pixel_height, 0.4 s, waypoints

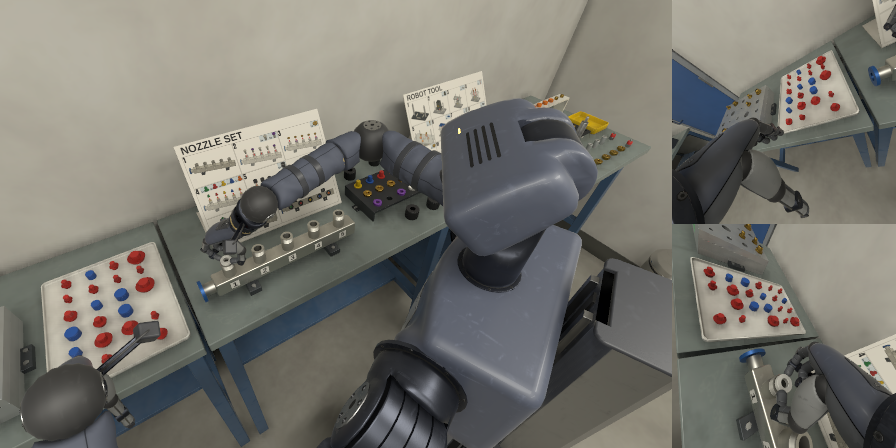R -254 660 542, 0 100 0, -97 0 25, 12, tips 17 28 106, 18 65 108, 6 45 65, -10 41 58, -21 41 52. L -360 593 208, 0 100 0, 83 0 -56, 96, tips 15 12 123, 21 -106 124, 4 -106 125, -13 -107 122, -28 -104 102. Base. Camera 761, 1 70 71, 100 -1 0

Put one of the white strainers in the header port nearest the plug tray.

R226261099500501499498t500501500i500498499m500499501r500500500l501499501 L105397168 B500500500
